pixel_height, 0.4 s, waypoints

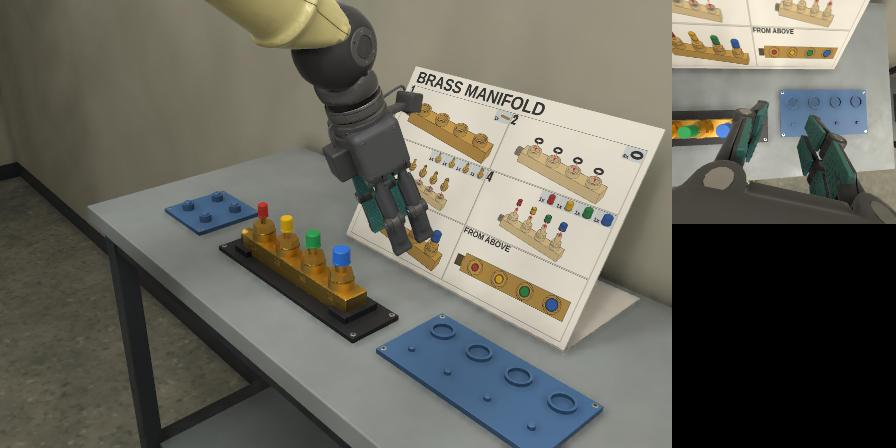R 74 365 733, 33 93 15, 39 1 -92, 50. Camera 537, 0 45 89, 100 0 0

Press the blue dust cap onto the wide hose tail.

R403223173499502499500
